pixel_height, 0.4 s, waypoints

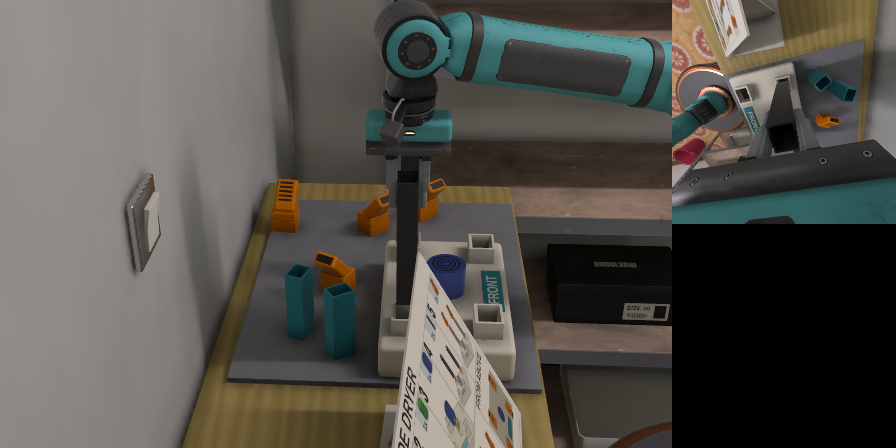R 85 587 1120, 0 100 1, -100 0 9, 29. Base. Camera 873, -1 49 87, 100 2 0

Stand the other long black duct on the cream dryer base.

R406202277500500500495 B500500500
